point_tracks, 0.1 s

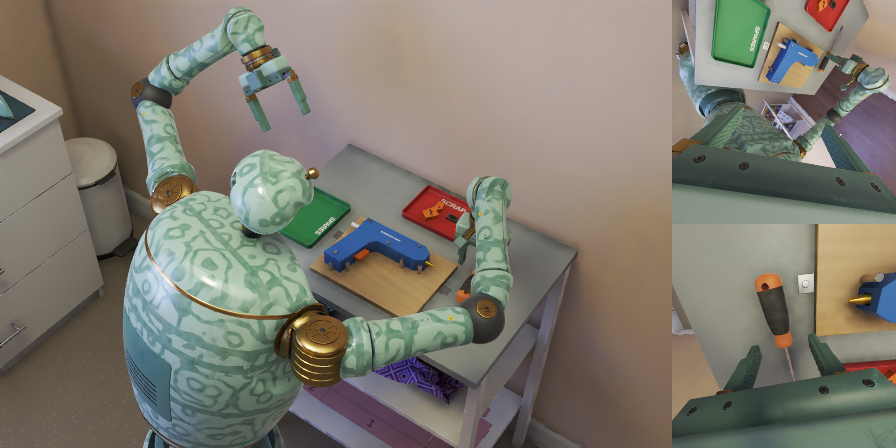R 316 90 1996, 0 71 70, -87 -34 35, 65. L -111 -231 1947, 41 90 15, 74 -24 -63, 110. Base. Camera 1514, 0 -71 -70
0: (483.3, 225.0, 1.912)
1: (495.2, 270.3, 1.981)
2: (459.5, 256.6, 2.011)
10: (260.0, 65.0, 1.929)
11: (305.2, 106.8, 1.906)
12: (262.7, 125.5, 1.987)
base: (0.000, 0.000, 0.000)

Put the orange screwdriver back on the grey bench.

0: (483.6, 210.8, 1.877)
1: (501.0, 259.4, 1.942)
2: (454.1, 241.8, 1.980)
